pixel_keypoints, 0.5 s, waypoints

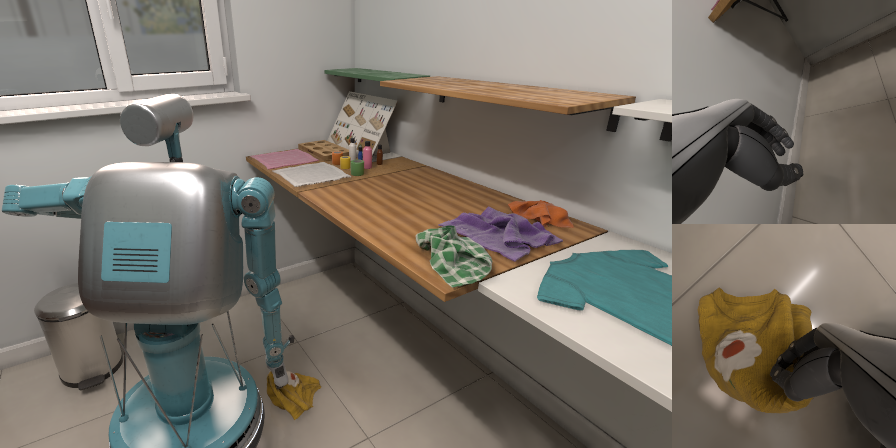R -230 601 1649, -31 42 86, 39 88 -29, 0, tips 24 52 118, 23 59 124, 5 38 99. L -700 91 1661, 8 90 42, -42 41 -81, 23, tips 15 -28 124, 21 -67 126, 4 -66 125. Base. Camera 1328, -2 -91 -41

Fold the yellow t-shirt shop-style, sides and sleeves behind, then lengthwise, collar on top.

R447722500440724500441731500t497514492i497482492m500496494 L315492500319536503326530497t500500500i500500500m500499500 B488517500
